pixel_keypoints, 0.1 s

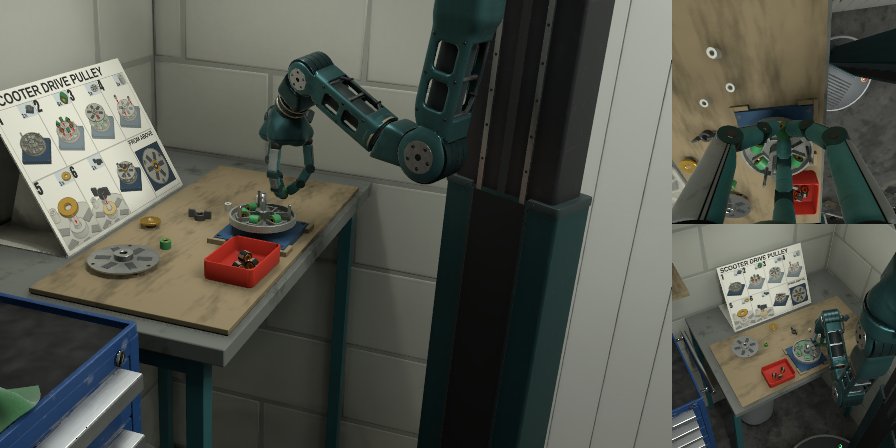R -98 -69 1516, -6 92 38, 59 34 -73, 12, tips 0 -15 152, 10 6 151, -14 8 152. Base. Camera 594, 6 -93 -37

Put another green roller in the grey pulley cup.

R450354476444445474451450480t500511495i490495494m514492492 B500500500
